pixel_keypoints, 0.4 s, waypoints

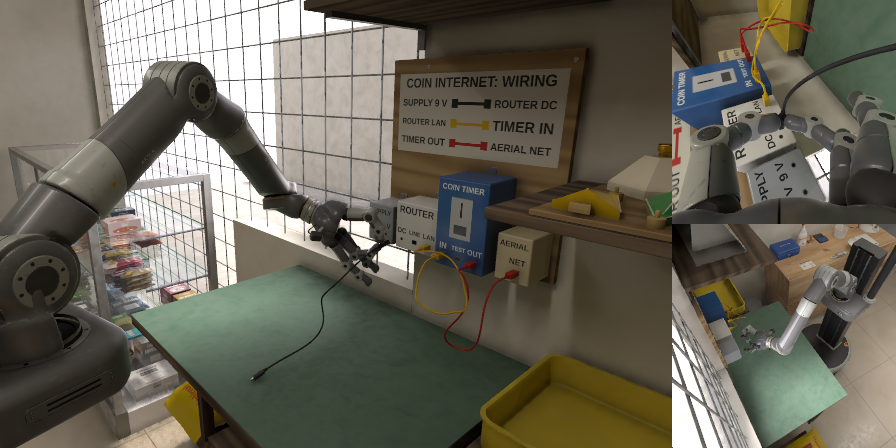R 107 50 1106, 89 43 -16, -28 78 55, 4, tips 0 -17 158, 30 92 177, 0 10 162, -30 92 177. Camera 1384, 0 -96 -27

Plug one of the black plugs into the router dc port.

R499498500544526502541533498t500510493i500502499m500485491r500501500
